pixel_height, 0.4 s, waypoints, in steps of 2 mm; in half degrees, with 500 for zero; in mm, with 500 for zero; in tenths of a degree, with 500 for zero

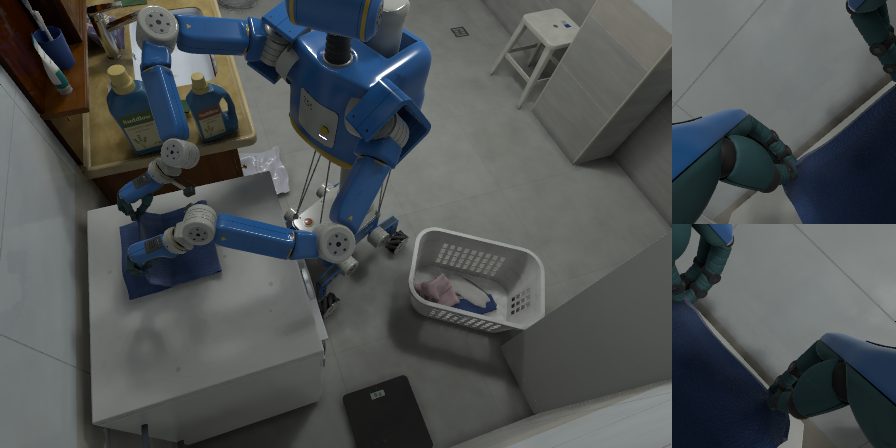R -494 958 588, -32 93 -18, -82 -37 -45, 0, tips 16 41 125, 21 51 126, 4 49 125. L -435 957 433, -34 93 -13, 87 37 33, 0, tips 17 -47 123, 22 -56 124, 4 -52 124. Base. Camera 1909, 4 86 51, 100 -4 0

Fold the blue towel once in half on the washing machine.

R129226451502501497501t503532484i497478489m501489494 L137279451501500497501t503475486i498516493m500509495 B500500500
